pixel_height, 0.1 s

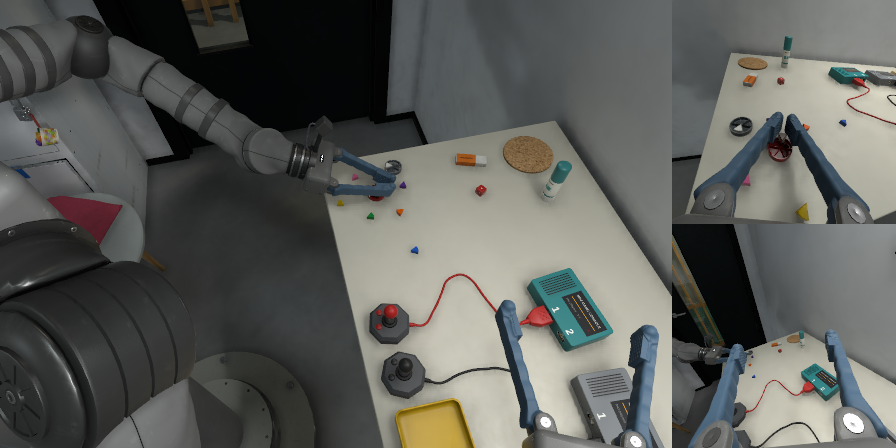R 227 473 168, 22 7 97, 98 1 -22, 124. L 63 695 539, 94 33 -9, -10 0 -100, 4. Camera 727, -5 84 54, 100 5 0

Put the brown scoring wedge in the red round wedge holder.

L387184031500500500496
